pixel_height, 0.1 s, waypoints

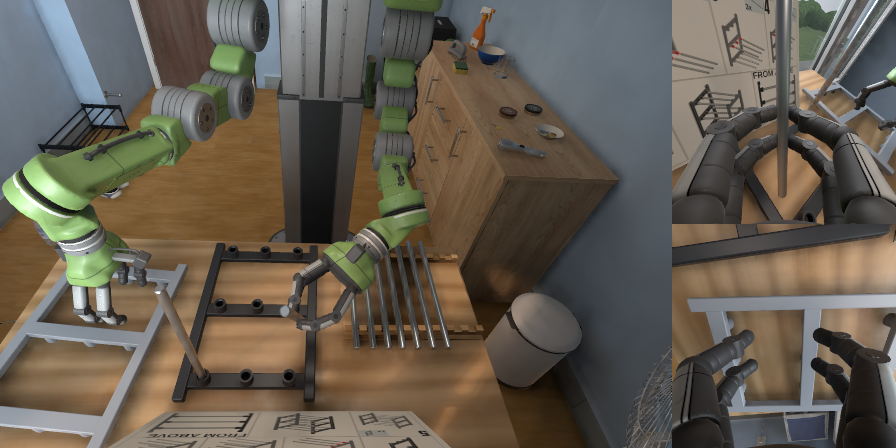R -353 570 362, 0 100 0, -7 0 -100, 61, tips 18 -39 147, 18 39 147, -18 39 147, -18 -39 147. L -27 507 298, -69 36 -63, -73 -27 63, 6, tips 18 9 146, 18 -13 146, -18 -12 146, -18 10 145. Base. Camera 666, 4 70 71, 100 -6 0

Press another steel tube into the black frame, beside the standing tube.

R120297096500500500499t500500500i500500500m500500500r500500500 L265328164478503503494t500474484i500535478m500537477r500466478 B500500500
